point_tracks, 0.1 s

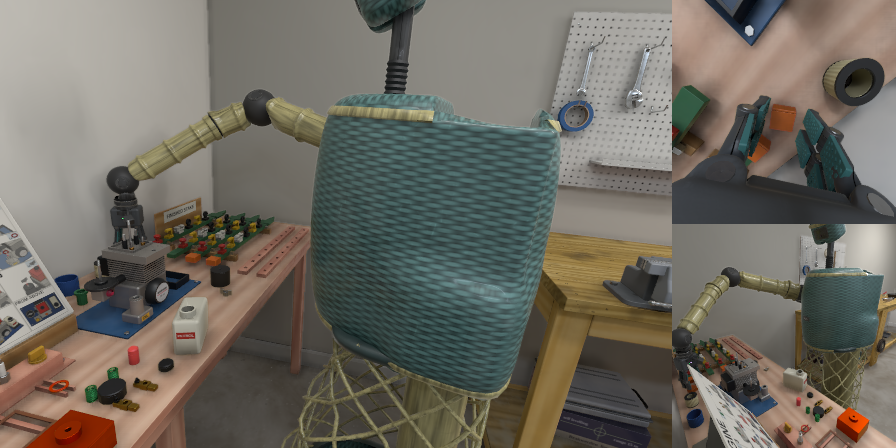R -668 85 1166, -7 95 32, -96 2 -27, 46. Base. Camera 529, 7 -95 -29
0: (126.5, 213.9, 1.128)
1: (142.0, 248.5, 1.174)
2: (119.4, 249.4, 1.157)
base: (0.000, 0.000, 0.000)

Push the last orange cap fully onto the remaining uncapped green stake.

0: (127.3, 218.7, 1.134)
1: (142.4, 253.1, 1.180)
2: (119.9, 253.9, 1.162)
